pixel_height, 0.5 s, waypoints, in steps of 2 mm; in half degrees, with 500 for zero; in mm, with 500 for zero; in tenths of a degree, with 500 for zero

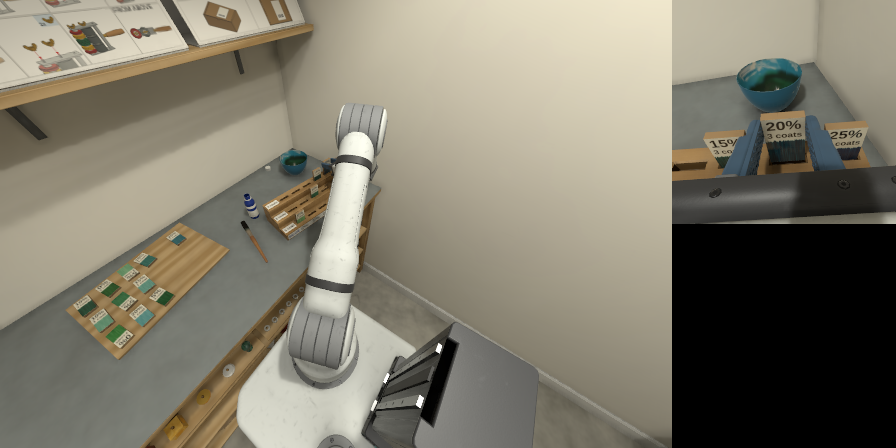R -34 579 840, -66 33 68, 72 0 70, 39. Base. Camera 1574, 0 76 65, 100 0 0

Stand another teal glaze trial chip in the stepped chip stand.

R327164492500500500491 B500500500
